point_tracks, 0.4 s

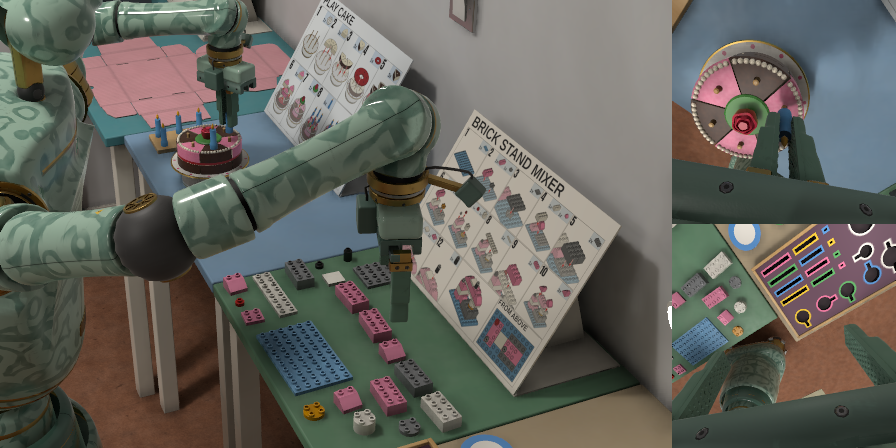R 68 69 1330, -1 86 51, 6 51 -86, 110. L -209 -204 2175, 0 86 51, 80 30 -51, 10. Base. Camera 1081, 1 -86 -51
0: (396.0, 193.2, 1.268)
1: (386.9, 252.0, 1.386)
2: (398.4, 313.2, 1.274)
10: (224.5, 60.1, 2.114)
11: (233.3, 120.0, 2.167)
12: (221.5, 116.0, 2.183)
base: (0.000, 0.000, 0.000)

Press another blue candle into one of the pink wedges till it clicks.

0: (396.0, 193.3, 1.268)
1: (386.9, 252.1, 1.386)
2: (398.5, 313.2, 1.274)
10: (224.9, 64.8, 2.119)
11: (231.7, 123.6, 2.175)
12: (224.0, 121.0, 2.185)
